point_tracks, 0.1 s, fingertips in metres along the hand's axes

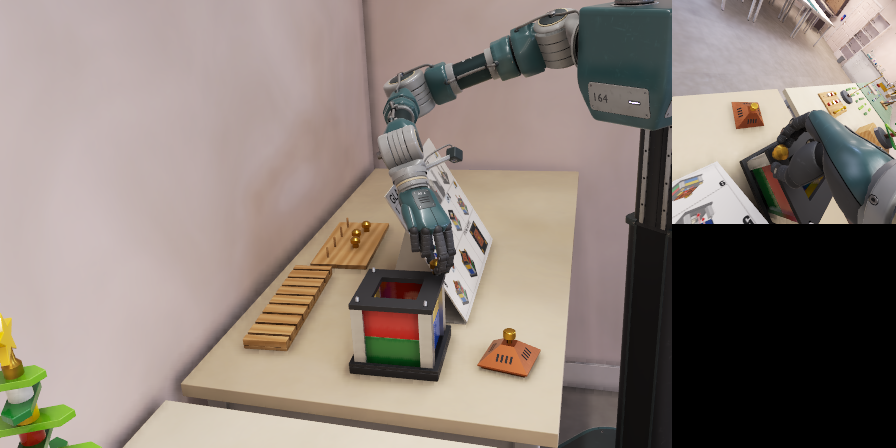R 184 70 1298, 9 93 36, 30 32 -90, 31, tips 15 25 124, 23 70 125, 6 70 125, -10 41 63, -22 40 57. Base. Camera 714, -9 -93 -36
0: (432.6, 199.5, 1.254)
1: (429.4, 255.9, 1.321)
2: (441.2, 266.2, 1.275)
3 thumb: (0.015, 0.025, 0.124)
4 index: (0.023, 0.070, 0.125)
5 middle: (0.006, 0.070, 0.125)
6 ring: (-0.010, 0.041, 0.063)
7 little: (-0.022, 0.040, 0.057)
base: (0.000, 0.000, 0.000)

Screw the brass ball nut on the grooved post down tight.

0: (432.9, 199.5, 1.253)
1: (425.0, 257.6, 1.315)
2: (445.6, 264.8, 1.278)
3 thumb: (0.015, 0.024, 0.124)
4 index: (0.023, 0.070, 0.126)
5 middle: (0.006, 0.069, 0.125)
6 ring: (-0.010, 0.040, 0.065)
7 little: (-0.021, 0.040, 0.058)
